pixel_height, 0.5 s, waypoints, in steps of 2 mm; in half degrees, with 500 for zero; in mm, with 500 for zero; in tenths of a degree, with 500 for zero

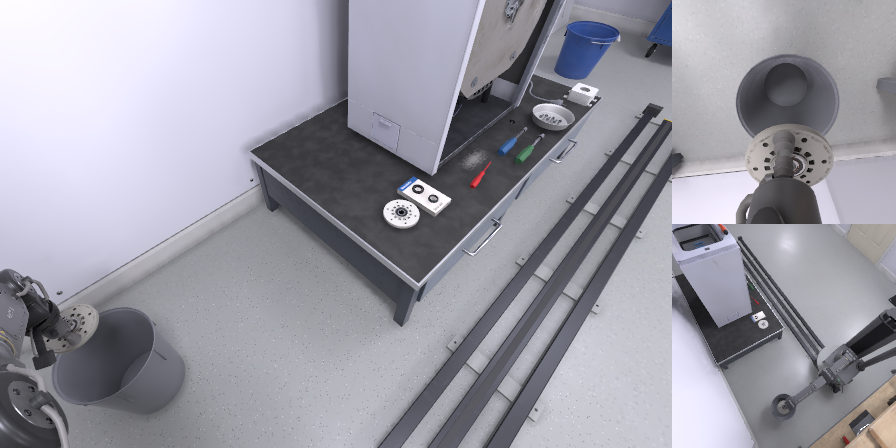R -573 691 253, 0 100 0, -66 0 -75, 0. Base. Camera 1101, -2 77 63, 100 2 0

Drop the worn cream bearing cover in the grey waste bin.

R080343196500500500500 B500504500
